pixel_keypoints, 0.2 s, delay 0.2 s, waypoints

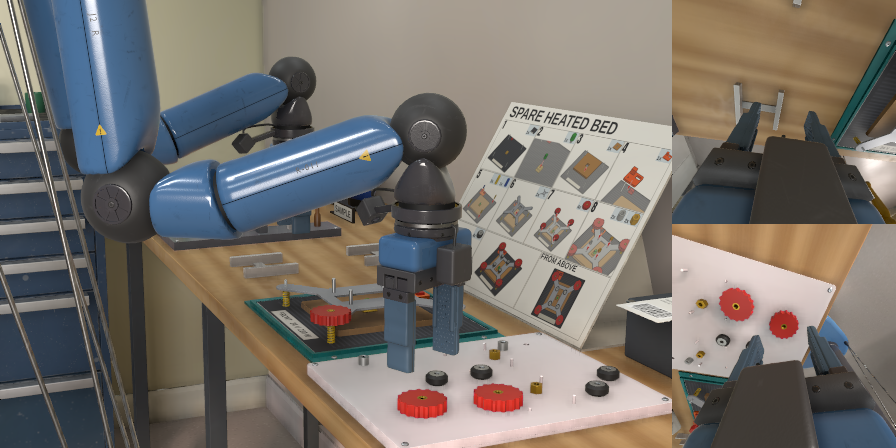R 90 128 1049, 0 98 20, -68 15 -72, 64. L -68 -4 1642, 0 98 20, 36 19 -91, 64. Base. Camera 405, 0 -98 -20

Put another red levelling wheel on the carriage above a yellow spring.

R587543504611698504560728504 L456384500465502500447488500
